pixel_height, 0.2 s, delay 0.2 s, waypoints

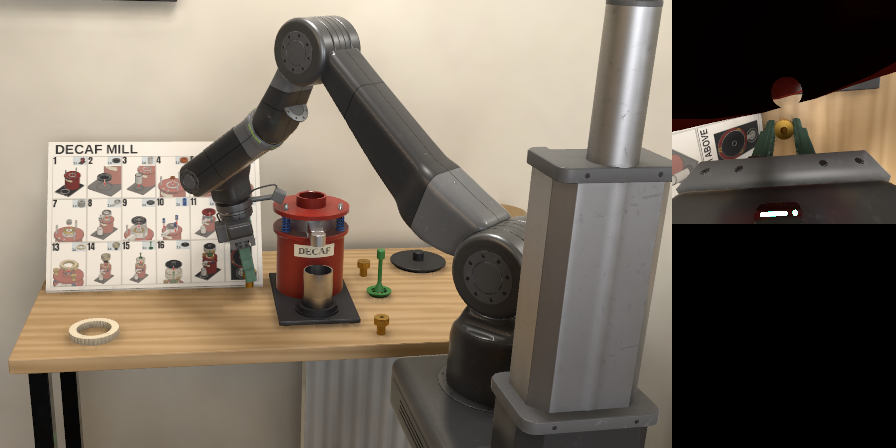R -149 604 1502, 20 98 4, 17 0 -99, 24. Base. Camera 652, 1 32 95, 100 -3 0

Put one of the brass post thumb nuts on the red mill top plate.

R249251090500500499492 B500500499
